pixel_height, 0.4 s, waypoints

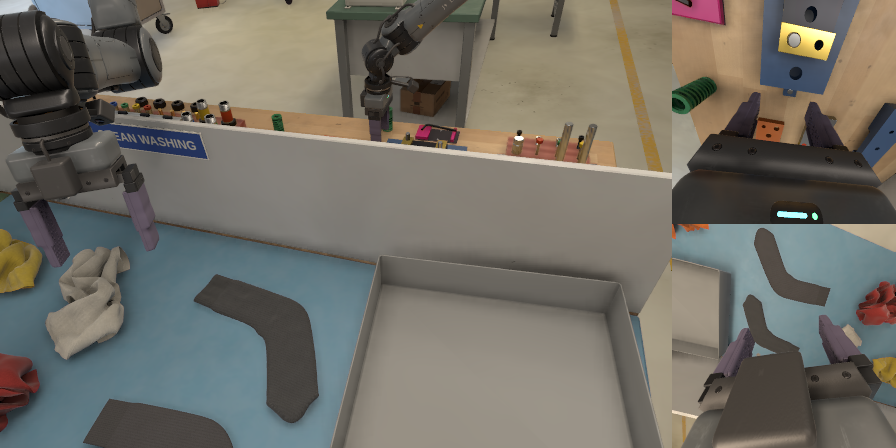R -300 341 376, 4 97 -24, -99 0 -16, 94. L 60 654 1100, 0 100 0, -35 0 -94, 64. Base. Camera 727, -6 66 75, 100 9 0

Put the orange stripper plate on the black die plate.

R103244385 L337134037500503500508 B500500500
